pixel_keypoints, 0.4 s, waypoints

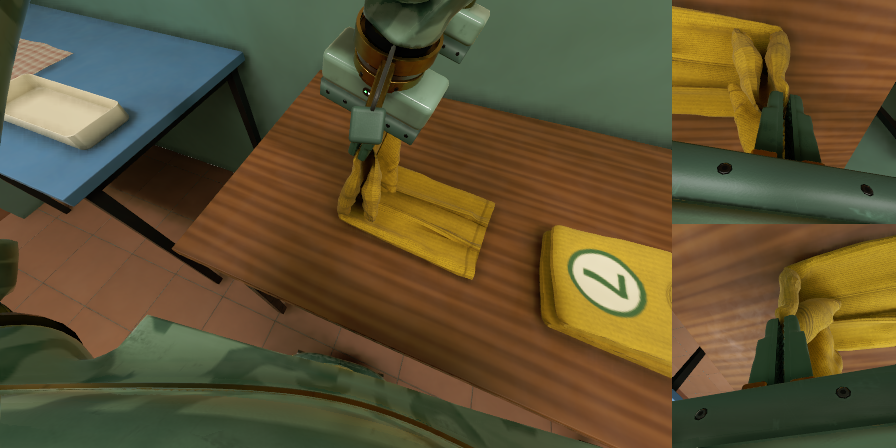R 115 -227 397, -20 44 88, 85 52 -7, 3. L 34 -105 325, -11 31 95, -85 -52 7, 4. Base. Head 14 60. Camera 423, 0 -50 -87

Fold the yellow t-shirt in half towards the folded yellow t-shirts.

R590156518547287513556294514 L523254525499372515511383517 B496475499 E499500
